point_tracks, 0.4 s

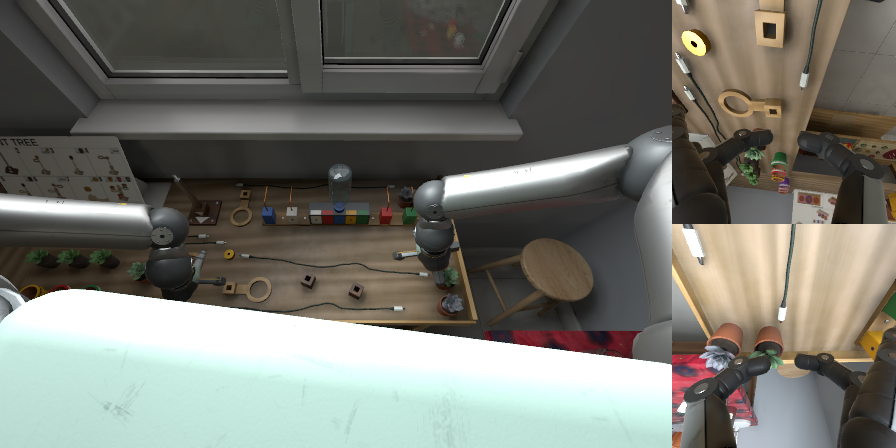R 270 112 726, 31 40 86, -11 -88 45, 24, tips 0 -23 129, 23 103 129, 0 19 131, -23 101 130. L -393 172 680, -37 39 84, -1 91 -42, 24, tips 0 23 129, 23 -102 129, 0 -19 131, -23 -99 132. Base. Camera 1554, 0 -48 -88
0: (432.5, 249.7, 0.623)
1: (434.2, 270.9, 0.716)
2: (429.8, 255.9, 0.736)
3: (0.000, -0.023, 0.129)
4: (0.023, 0.103, 0.129)
5: (0.000, 0.019, 0.131)
6: (-0.023, 0.101, 0.130)
10: (178.0, 279.6, 0.579)
11: (182.2, 297.8, 0.671)
12: (186.5, 280.6, 0.690)
13: (0.000, 0.023, 0.129)
14: (0.023, -0.102, 0.129)
15: (0.000, -0.019, 0.131)
16: (-0.023, -0.099, 0.132)
base: (0.000, 0.000, 0.000)

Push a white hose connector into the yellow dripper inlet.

0: (423.5, 256.2, 0.678)
1: (425.7, 276.6, 0.769)
2: (423.9, 262.8, 0.788)
3: (0.000, -0.021, 0.129)
4: (0.023, 0.103, 0.130)
6: (-0.023, 0.103, 0.128)
10: (178.1, 279.5, 0.579)
11: (182.4, 297.2, 0.671)
12: (186.4, 281.0, 0.689)
13: (0.000, 0.020, 0.129)
14: (0.023, -0.102, 0.130)
15: (0.000, -0.018, 0.131)
16: (-0.023, -0.102, 0.129)
